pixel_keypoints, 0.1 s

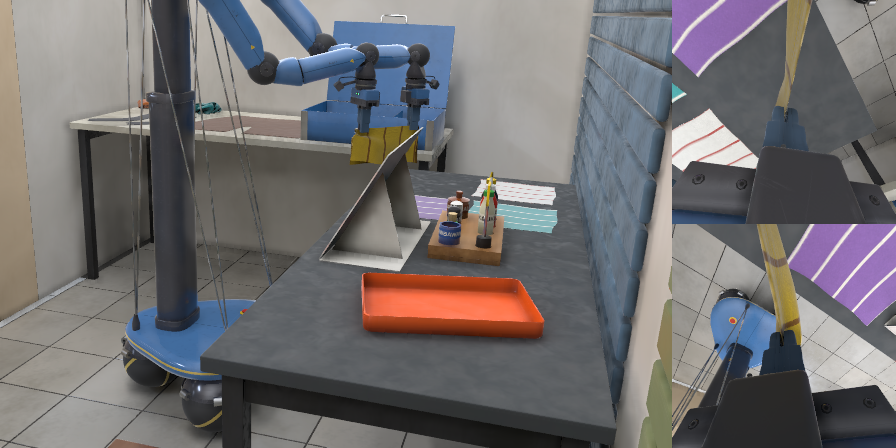R 86 -299 2233, -4 96 29, 48 27 -84, 2. L 249 -319 2319, -4 96 29, -47 -28 84, 2. Base. Camera 568, 4 -96 -29

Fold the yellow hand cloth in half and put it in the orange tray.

R527298500524355498527356502 L578296500574352498576352502 B446477460
